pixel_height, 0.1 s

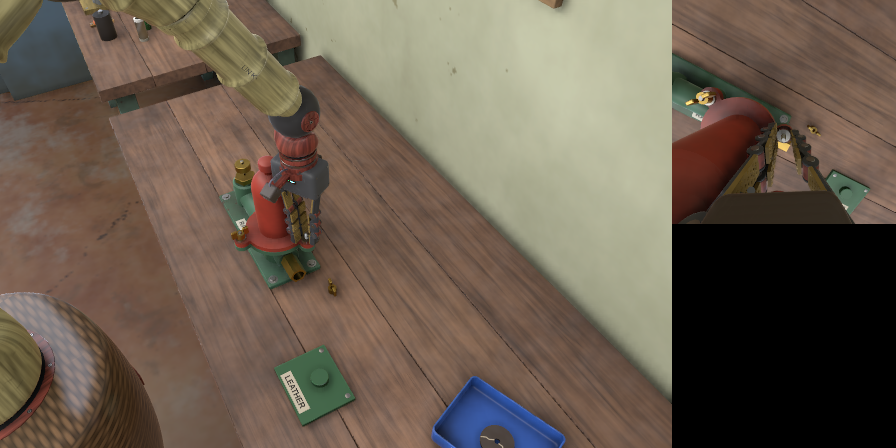R -84 790 738, 0 100 0, 85 0 -53, 21. Camera 902, -3 72 69, 100 3 0

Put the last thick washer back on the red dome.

R305231112500500500508
